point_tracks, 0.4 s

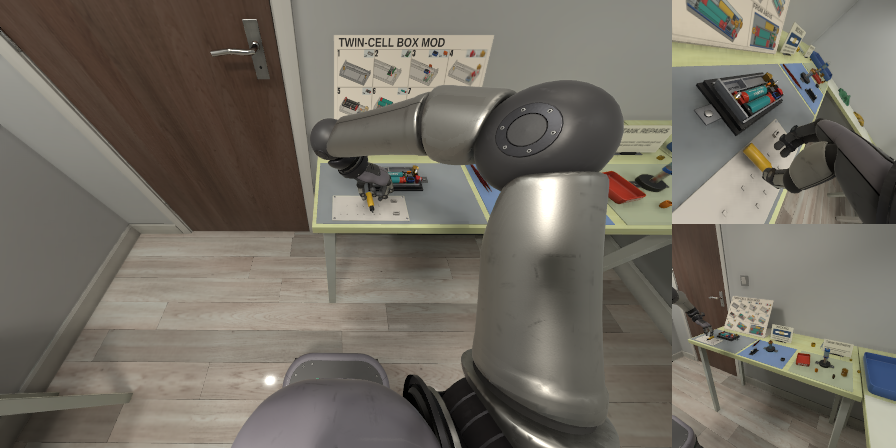R 90 -71 558, 4 58 82, 100 -9 2, 26, tips 13 20 105, 20 59 106, 5 59 106, -8 34 55. Base. Camera 456, 0 -58 -82
0: (376.8, 154.9, 0.460)
1: (362.2, 195.4, 0.557)
2: (380.3, 193.8, 0.558)
3: (0.013, 0.020, 0.105)
4: (0.020, 0.059, 0.106)
5: (0.005, 0.059, 0.106)
6: (-0.008, 0.034, 0.055)
base: (0.000, 0.000, 0.000)

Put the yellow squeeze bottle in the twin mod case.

0: (375.1, 157.2, 0.476)
1: (361.2, 196.6, 0.573)
2: (378.8, 194.8, 0.574)
3: (0.012, 0.021, 0.105)
